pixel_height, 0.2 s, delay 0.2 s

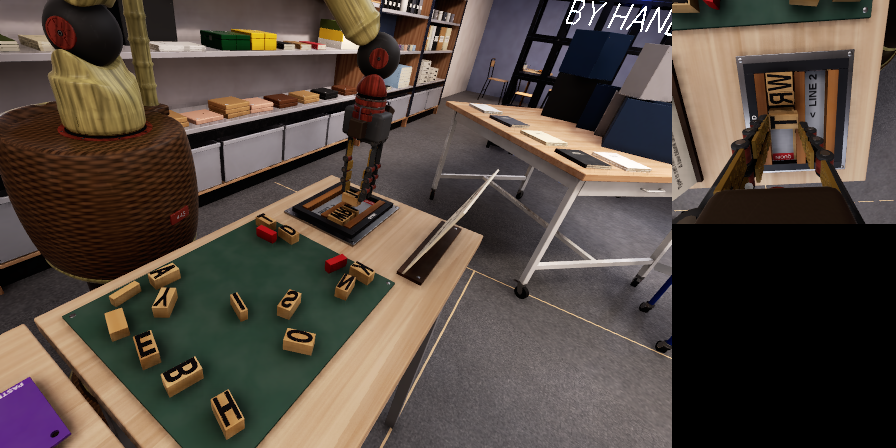R 87 339 710, -1 100 -1, -82 0 58, 41. Base. Camera 411, 6 53 84, 99 -12 0

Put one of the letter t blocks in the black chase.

R359187065501499500496 B500500500
